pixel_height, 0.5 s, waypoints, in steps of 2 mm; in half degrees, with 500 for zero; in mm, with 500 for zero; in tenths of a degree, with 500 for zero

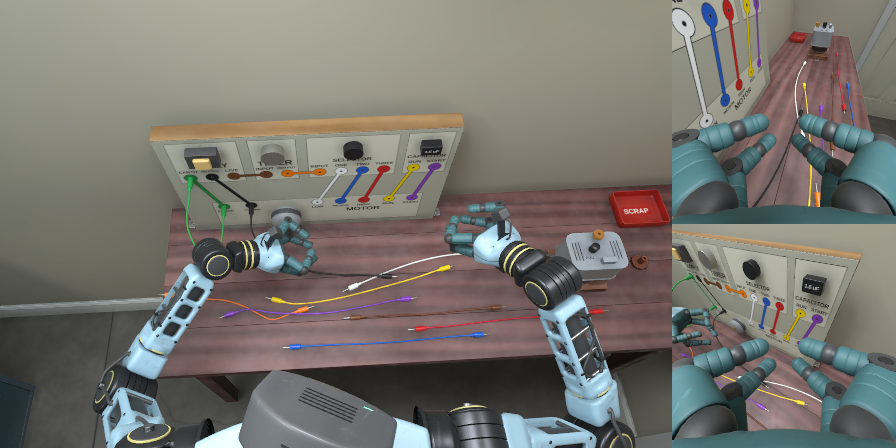R 231 857 457, -50 42 76, 84 0 55, 25, tips 19 -21 109, 19 21 110, -19 16 131, -19 -17 131. L -52 1014 467, 86 42 30, 33 0 -94, 25, tips 19 20 109, 19 -21 109, -19 -17 131, -19 17 131. Base. Camera 1996, 0 89 46, 100 0 0

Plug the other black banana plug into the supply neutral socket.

R458217569500500500501t500500500i500500500m500500500r500500500 L380263441501538500499t500499499i500500500r500501500 B500500500
